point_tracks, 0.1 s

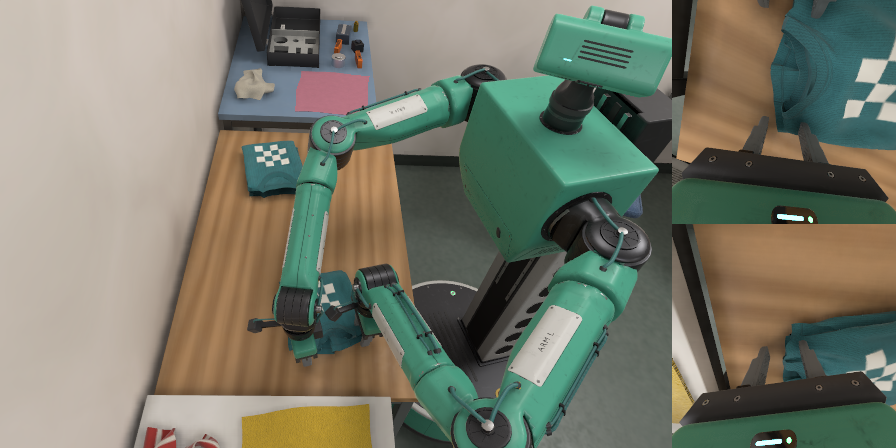R -72 291 1030, 3 63 78, -25 -75 62, 44. L 62 256 1068, -10 65 75, -24 -75 62, 45. Base. Camera 999, 5 -65 -76
0: (298.9, 326.1, 0.937)
1: (306.6, 362.8, 1.011)
2: (300.8, 337.3, 1.050)
10: (368.7, 304.6, 0.978)
11: (357.4, 318.7, 1.088)
12: (364.8, 343.1, 1.048)
base: (0.000, 0.000, 0.000)

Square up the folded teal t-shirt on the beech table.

0: (297.1, 320.4, 0.946)
1: (305.3, 357.4, 1.017)
2: (300.7, 337.8, 1.051)
10: (367.7, 300.9, 0.983)
11: (357.7, 319.7, 1.087)
12: (363.5, 338.2, 1.054)
